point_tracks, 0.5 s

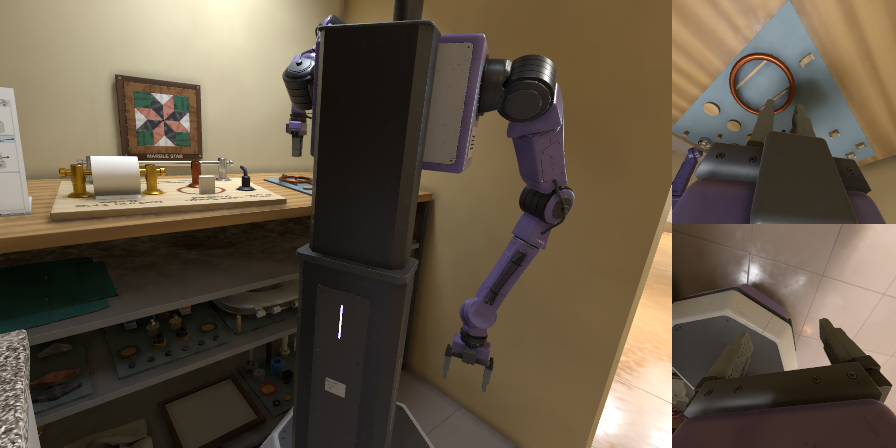R 366 440 994, -7 96 27, 90 18 -40, 94. L -157 -283 1404, -8 96 26, 17 -24 96, 28. Base. Camera 1082, 7 -96 -27
0: (471.0, 340.9, 0.963)
1: (443.2, 370.8, 1.017)
2: (485.1, 385.0, 0.972)
10: (297.4, 121.6, 1.373)
11: (297.6, 152.3, 1.427)
12: (294.3, 152.9, 1.381)
base: (0.000, 0.000, 0.000)

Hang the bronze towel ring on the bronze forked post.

0: (471.0, 340.9, 0.962)
1: (443.2, 370.8, 1.017)
2: (485.1, 385.0, 0.971)
10: (301.2, 132.6, 1.395)
11: (301.5, 162.4, 1.450)
12: (298.2, 163.4, 1.404)
